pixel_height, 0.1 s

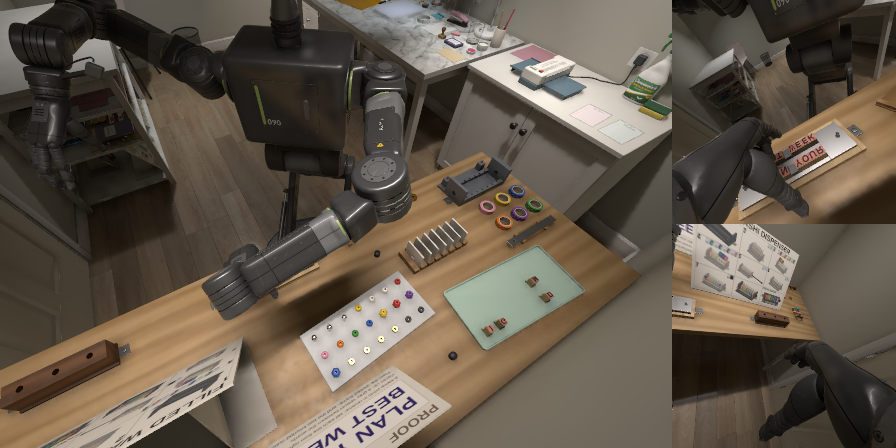R -548 454 493, 0 100 0, -15 0 -99, 96, tips 15 -12 123, 21 106 124, 4 106 125, -13 107 122, -28 104 102. L -164 634 324, 18 97 13, 45 4 -89, 70, tips 15 12 123, 15 -104 124, 6 -43 75, -10 -39 64, -22 -40 58. Base. Camera 694, 0 81 59, 100 0 0

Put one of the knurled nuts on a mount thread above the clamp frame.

R084163241500500500500t500500500i500500500r500500500 L264270068500500500488t500488501i500508501m500500501r500500501l501501502 B500500500
